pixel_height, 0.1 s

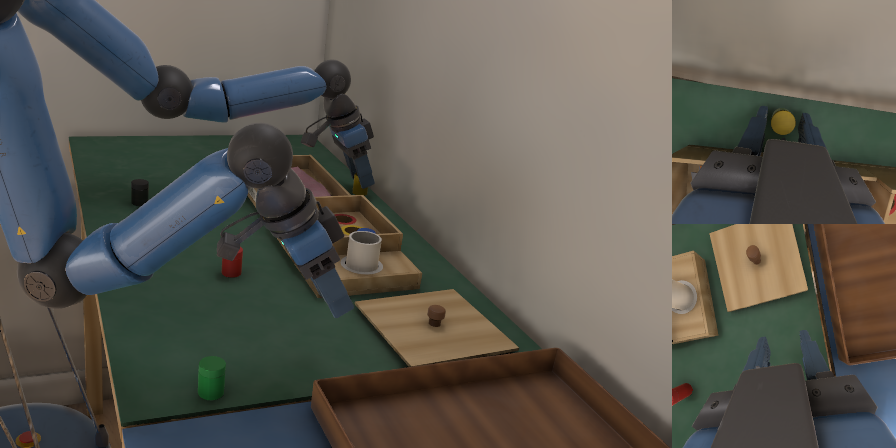R 47 474 870, 47 86 17, 34 1 -94, 45. L 111 531 1503, 38 92 13, 34 0 -94, 46. Base. Camera 563, 4 39 92, 99 -11 0

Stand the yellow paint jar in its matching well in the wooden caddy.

L361175032500500500496 B500500500
